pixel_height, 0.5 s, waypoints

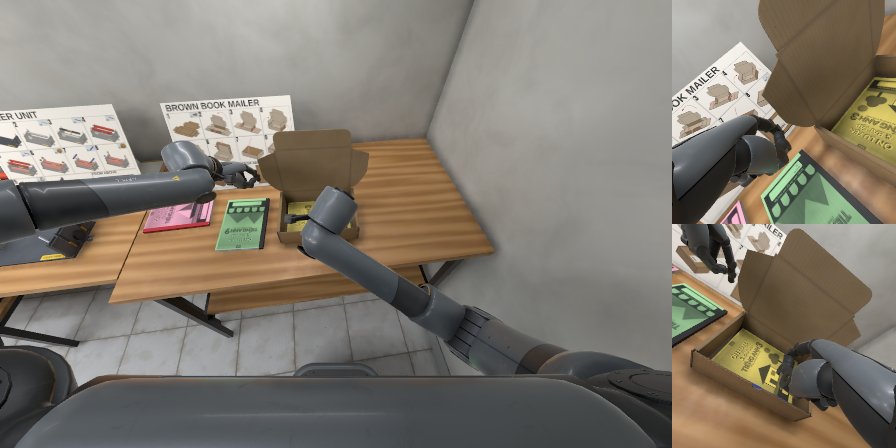R -26 524 382, -4 100 1, 2 -1 100, 0, tips 35 78 95, 30 110 120, 6 40 65, -13 37 60. L -279 524 501, 5 100 -2, -22 -1 -98, 0, tips 35 -78 94, 30 -110 120, 6 -40 65, -13 -37 59. Base. Head 0 54. Camera 646, 0 81 59, 100 0 0

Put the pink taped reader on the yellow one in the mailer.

R324221122499502499500t500500500i500500500m500500500r500499501 L245189122501500500500t500500500i500500500m500500500r500500501 B500500500
